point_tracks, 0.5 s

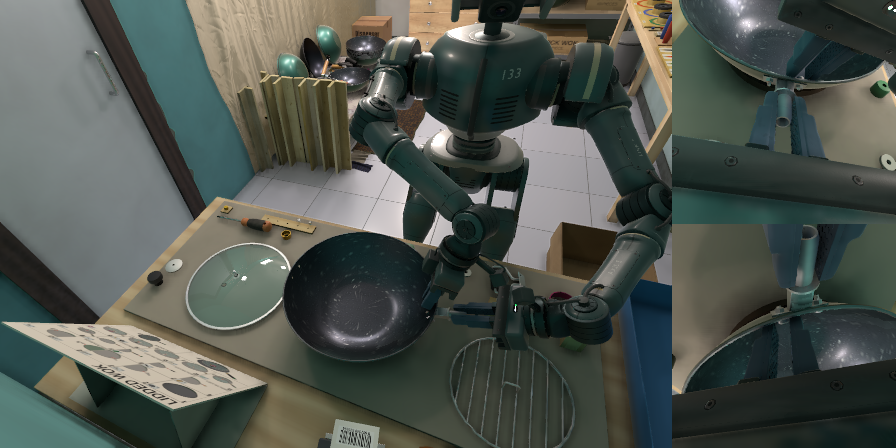R 192 156 746, -23 75 63, -29 56 -78, 14. L 243 178 709, -79 11 61, 39 -67 63, 14. Base. Camera 748, -10 -71 -69
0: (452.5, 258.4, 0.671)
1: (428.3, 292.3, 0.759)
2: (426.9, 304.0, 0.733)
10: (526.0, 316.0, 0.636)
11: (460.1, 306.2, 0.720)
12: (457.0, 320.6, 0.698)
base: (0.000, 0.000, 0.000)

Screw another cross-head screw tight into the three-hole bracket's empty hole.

0: (446.1, 250.1, 0.663)
1: (422.4, 285.3, 0.751)
2: (420.8, 296.9, 0.725)
10: (524.8, 316.1, 0.637)
11: (458.4, 308.9, 0.717)
12: (456.6, 317.3, 0.704)
